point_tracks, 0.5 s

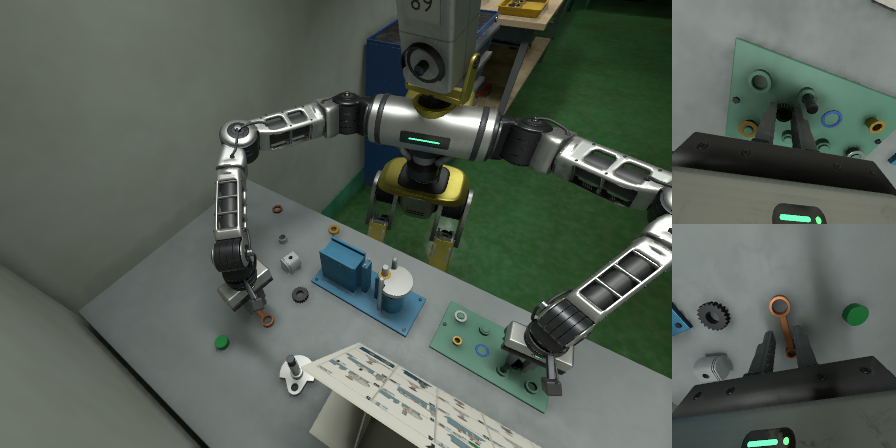R -198 201 783, 5 67 74, -68 57 -46, 26. L 400 306 691, 5 66 75, -88 -33 35, 21. Base. Camera 764, -5 -66 -75
0: (242.2, 277.8, 0.694)
1: (262.6, 297.4, 0.794)
2: (248.0, 310.0, 0.773)
10: (540.4, 341.5, 0.602)
11: (506.8, 357.8, 0.699)
12: (526.7, 366.7, 0.684)
base: (0.000, 0.000, 0.000)

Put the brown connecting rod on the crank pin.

10: (546.2, 335.0, 0.581)
11: (515.7, 354.8, 0.674)
12: (525.9, 359.3, 0.667)
